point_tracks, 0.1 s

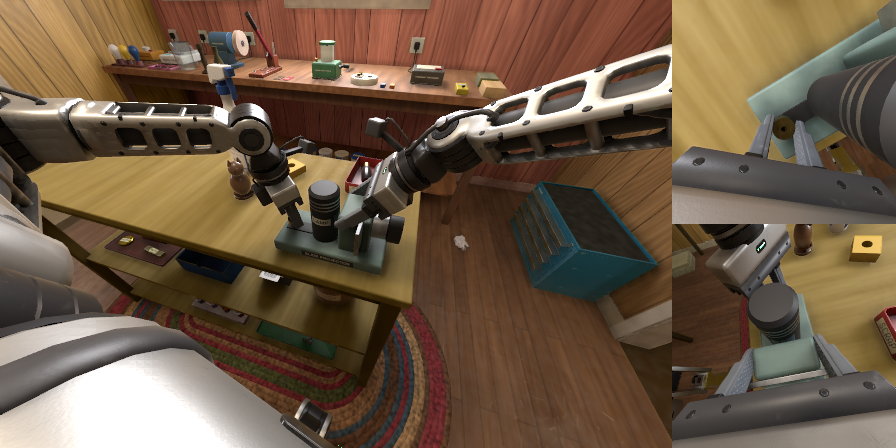R 25 -30 435, -65 37 66, 30 -67 68, 79. L -93 -15 502, 18 62 76, 49 62 -62, 28. Base. Head 27 45. Camera 1296, 0 -71 -71
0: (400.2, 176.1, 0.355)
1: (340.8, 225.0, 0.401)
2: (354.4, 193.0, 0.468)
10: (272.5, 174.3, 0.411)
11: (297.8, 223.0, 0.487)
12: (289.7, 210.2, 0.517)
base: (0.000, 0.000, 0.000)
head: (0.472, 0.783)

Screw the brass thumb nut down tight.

0: (400.3, 176.0, 0.355)
1: (341.7, 223.1, 0.405)
2: (353.8, 194.3, 0.465)
10: (271.8, 171.2, 0.418)
11: (293.3, 223.4, 0.487)
12: (293.7, 209.3, 0.519)
head: (0.471, 0.780)
